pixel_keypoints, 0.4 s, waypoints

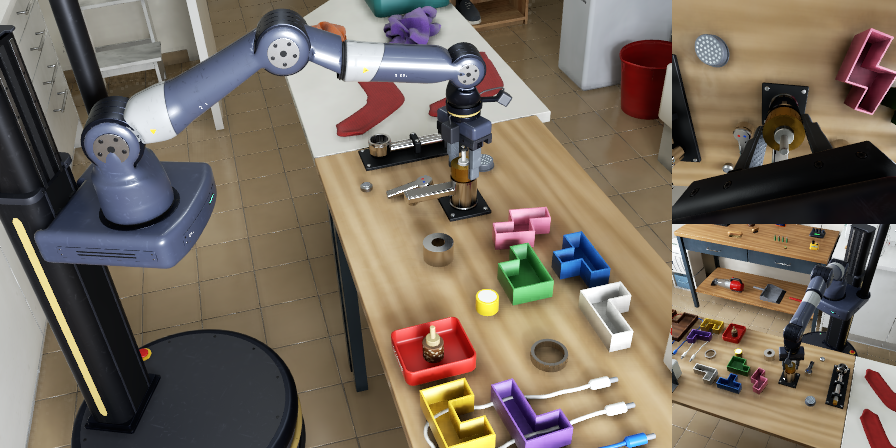R 259 -116 1515, 10 79 60, 54 46 -70, 50. Camera 1750, -10 -79 -60

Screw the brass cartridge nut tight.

R626336500611400505640428494
